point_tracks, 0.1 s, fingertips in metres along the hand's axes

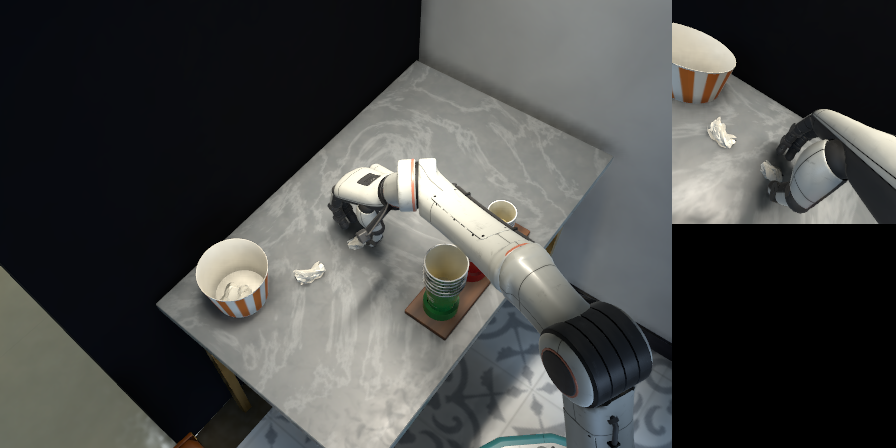R 48 11 1327, 6 56 83, -66 -60 46, 49, tips 21 31 177, 33 102 178, 9 102 178, -14 57 94, -30 56 85. Base. Camera 1152, -7 -56 -82
0: (356.4, 193.6, 1.227)
1: (369.7, 238.3, 1.311)
2: (347.3, 218.2, 1.342)
3 thumb: (0.021, 0.031, 0.177)
4 index: (0.033, 0.102, 0.178)
5 middle: (0.009, 0.102, 0.178)
6 ring: (-0.014, 0.057, 0.094)
7 little: (-0.030, 0.056, 0.085)
base: (0.000, 0.000, 0.000)

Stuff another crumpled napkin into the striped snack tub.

0: (356.1, 198.7, 1.240)
1: (368.7, 242.1, 1.325)
2: (347.7, 223.1, 1.355)
3 thumb: (0.021, 0.034, 0.177)
4 index: (0.033, 0.099, 0.178)
5 middle: (0.009, 0.099, 0.178)
6 ring: (-0.014, 0.057, 0.093)
